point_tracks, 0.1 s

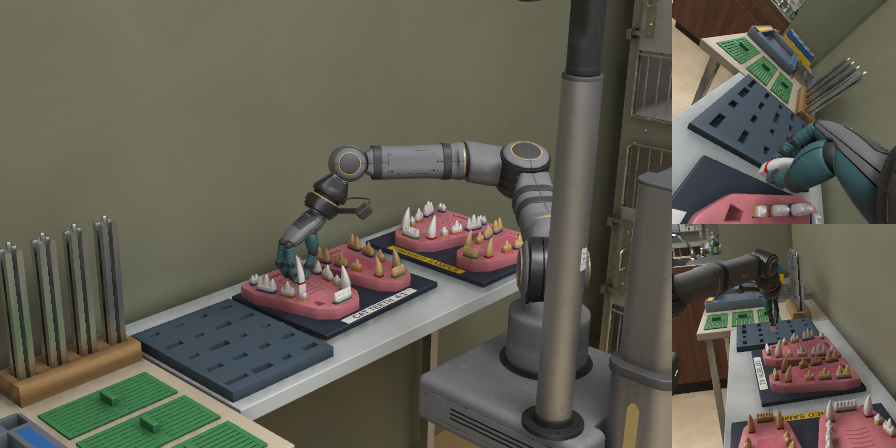R -66 91 1786, 0 94 35, -87 17 -47, 10, tips 13 26 105, 18 49 106, 3 48 106. Base. Camera 1605, 0 -94 -34
0: (297.3, 210.4, 1.744)
1: (305.3, 272.2, 1.793)
2: (290.5, 275.5, 1.779)
3: (0.013, 0.026, 0.105)
4: (0.018, 0.049, 0.106)
5: (0.003, 0.048, 0.106)
base: (0.000, 0.000, 0.000)

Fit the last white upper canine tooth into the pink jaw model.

0: (315.7, 218.4, 1.778)
1: (319.9, 279.2, 1.825)
2: (312.0, 282.3, 1.812)
3: (0.014, 0.036, 0.103)
4: (0.017, 0.042, 0.104)
5: (0.004, 0.045, 0.104)
